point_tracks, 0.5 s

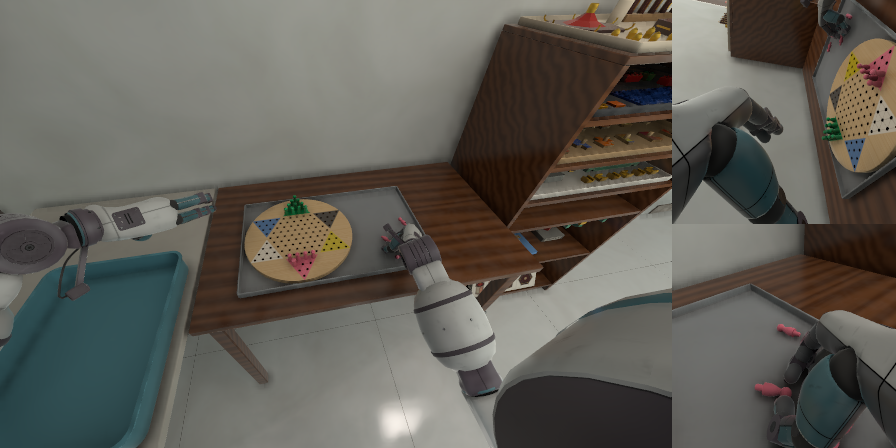R 191 67 876, -39 30 87, 70 -52 49, 8, tips 25 38 133, 26 79 135, 8 54 93. L -373 -17 595, -10 -9 99, -92 38 -6, 119, tips 21 14 152, 30 -130 154, 6 -130 154. Base. Camera 686, 0 -69 -72
0: (411.6, 233.0, 0.772)
1: (386.8, 244.3, 0.869)
2: (391.5, 239.9, 0.883)
3: (0.025, 0.038, 0.133)
4: (0.026, 0.079, 0.135)
5: (0.008, 0.054, 0.093)
10: (146.7, 219.8, 0.476)
11: (150.9, 227.1, 0.591)
12: (206.8, 205.1, 0.600)
13: (0.021, 0.014, 0.152)
14: (0.030, -0.130, 0.154)
15: (0.006, -0.130, 0.154)
base: (0.000, 0.000, 0.000)

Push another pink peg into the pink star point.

0: (411.0, 233.7, 0.773)
1: (387.0, 244.4, 0.873)
2: (390.4, 241.1, 0.883)
3: (0.026, 0.048, 0.130)
4: (0.028, 0.068, 0.131)
5: (0.008, 0.054, 0.085)
10: (146.9, 219.6, 0.477)
11: (151.0, 226.9, 0.591)
12: (206.9, 204.9, 0.600)
13: (0.021, 0.013, 0.152)
